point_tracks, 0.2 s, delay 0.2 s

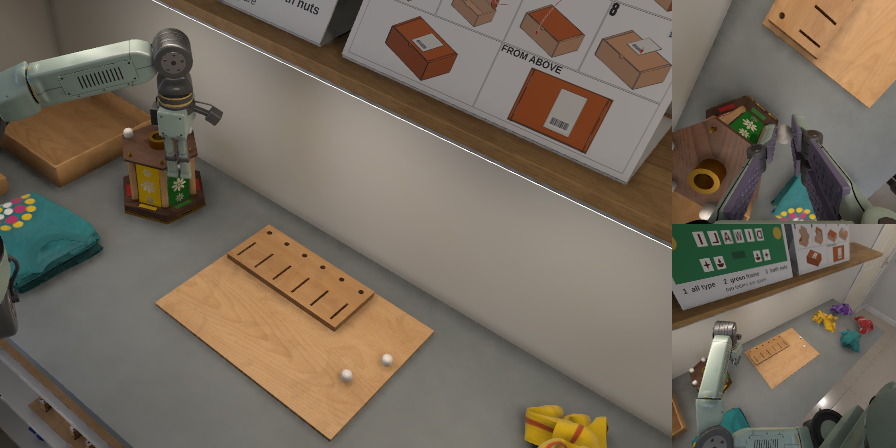R -310 -117 1380, -8 75 65, -7 65 -76, 17. Base. Camera 1025, 9 -75 -66
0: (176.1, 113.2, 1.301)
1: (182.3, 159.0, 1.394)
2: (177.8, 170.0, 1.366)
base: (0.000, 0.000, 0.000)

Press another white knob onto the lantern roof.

0: (134.0, 86.7, 1.321)
1: (141.9, 134.9, 1.410)
2: (138.0, 142.6, 1.389)
